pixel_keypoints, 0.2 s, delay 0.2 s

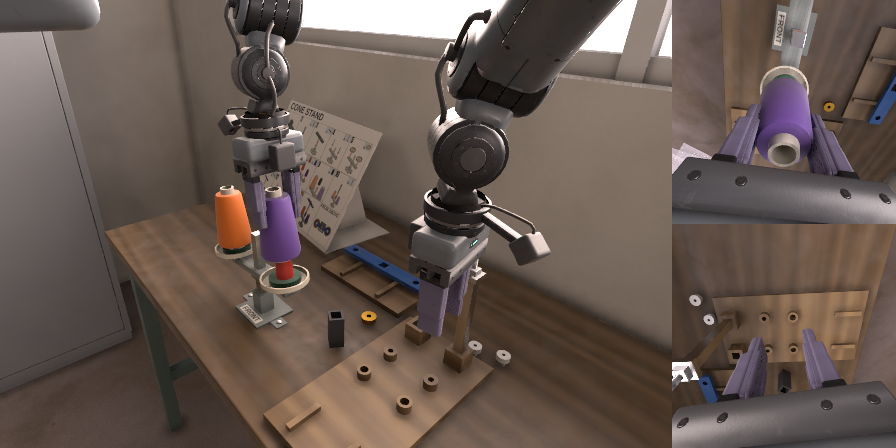R 127 108 530, -1 89 46, -65 35 -68, 40. L -92 -16 676, 6 92 39, 77 -29 57, 50. Base. Camera 528, 1 -89 -46

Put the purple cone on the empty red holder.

R616501500 L433398519457500513426518522 B500500500
